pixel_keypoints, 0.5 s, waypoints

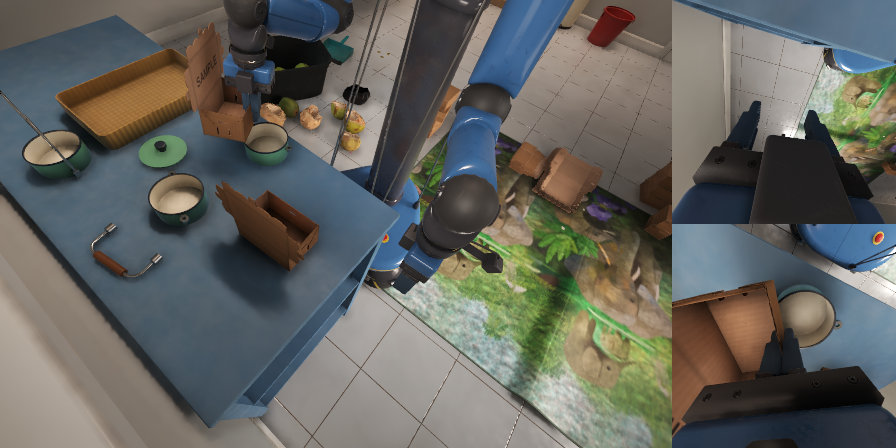R -197 -260 716, -16 59 79, 98 18 7, 5. L 142 91 575, -10 52 85, 59 -66 48, 64. Base. Camera 593, 10 -52 -85

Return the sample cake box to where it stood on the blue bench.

R468300450457376448471372464 L597525500 B500500500
